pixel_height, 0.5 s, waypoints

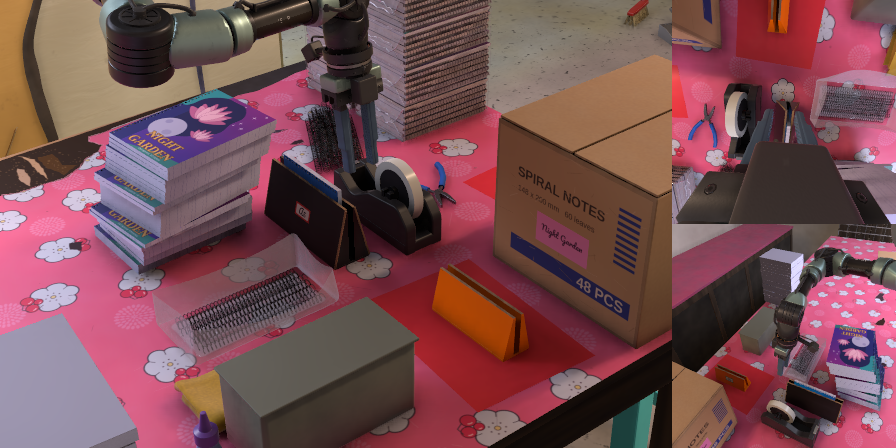R 4 755 1345, 8 99 -10, -82 0 -58, 30. Camera 940, -2 54 84, 100 4 0

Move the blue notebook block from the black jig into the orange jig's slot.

R320147170501500502500
